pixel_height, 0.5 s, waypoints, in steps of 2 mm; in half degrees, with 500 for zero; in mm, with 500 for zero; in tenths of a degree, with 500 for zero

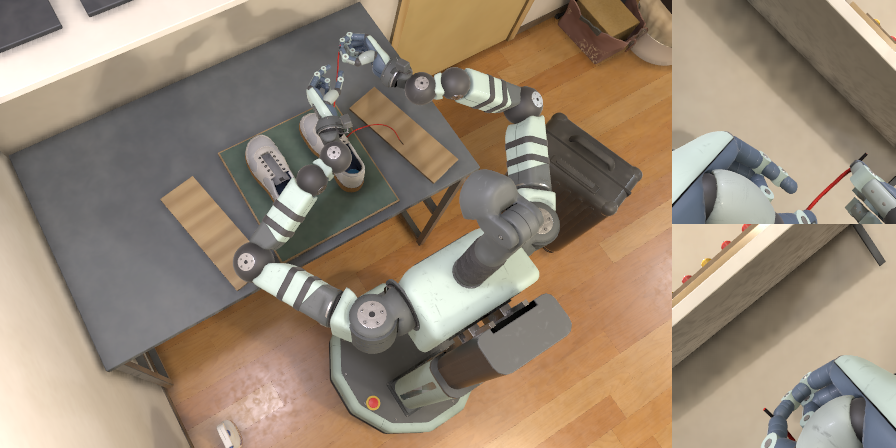R 70 1050 796, -100 1 -6, -6 0 100, 0, tips 14 35 91, 16 45 92, 6 38 53, -8 36 47. L 63 1100 772, 45 -12 88, 89 0 -46, 9, tips 12 -24 105, 13 -55 106, 5 -36 62, -8 -34 55. Base. Camera 2260, 6 94 35, 100 -6 0

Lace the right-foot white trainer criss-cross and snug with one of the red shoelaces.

R337048605500500500501t501507496i501493496m500499501r500500500 L333070581500500500499t500500499i500500500m500500500r500500499 B500500500
